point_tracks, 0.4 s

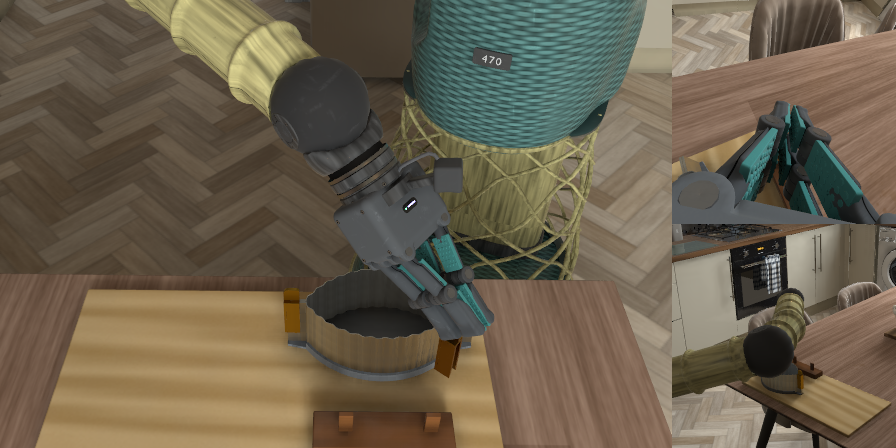R 115 86 662, 56 82 15, -63 53 -57, 3. Camera 710, 2 -72 -69
0: (388.0, 209.4, 0.644)
1: (465.3, 308.0, 0.669)
2: (452.2, 323.1, 0.656)

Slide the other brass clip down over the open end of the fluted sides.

0: (414.6, 187.7, 0.667)
1: (471.8, 301.0, 0.676)
2: (455.5, 309.9, 0.668)
